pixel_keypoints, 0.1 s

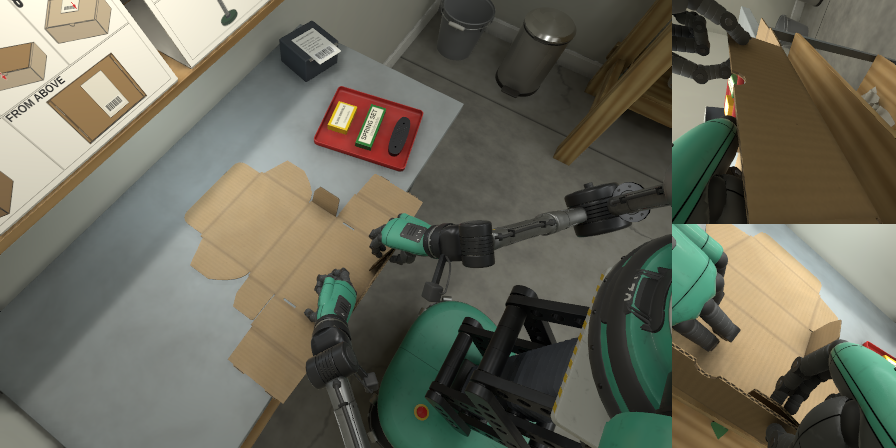R 107 65 806, -10 40 91, -83 -54 14, 13, tips 15 35 122, 23 62 124, 6 64 123, -10 40 61, -21 40 56. L -28 148 810, -48 0 88, -58 75 -32, 70, tips 14 -4 124, 24 -90 125, 6 -89 126, -10 -41 66, -22 -39 59. Base. Camera 814, 5 -43 -90

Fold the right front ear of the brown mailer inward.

R566515499555552500547544498t501506499i499495499m500496500r500500498l500500498 L514624511473632512497584509t509498500i502499500m500500500r500500499l500500499 B500500500
